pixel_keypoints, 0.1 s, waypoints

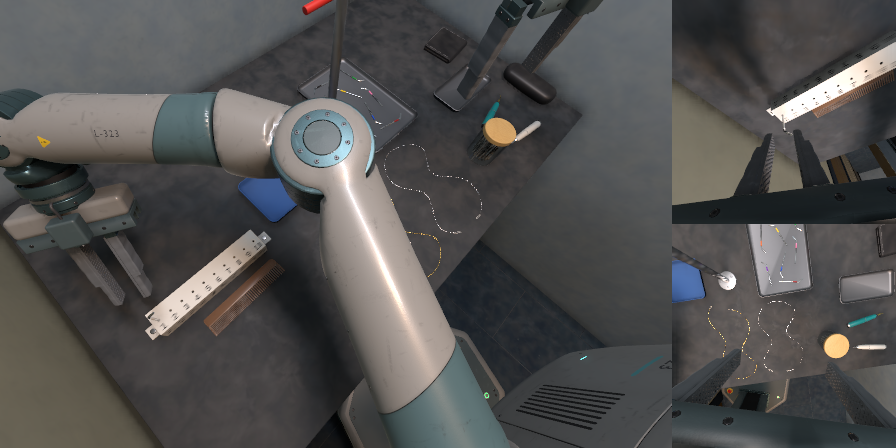R 258 -234 493, -9 38 92, 87 -41 26, 128. L -321 105 494, 11 81 58, 94 -27 20, 30. Camera 644, 9 -38 -92

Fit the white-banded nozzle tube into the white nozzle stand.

R719156500 L235480432300573443265589441
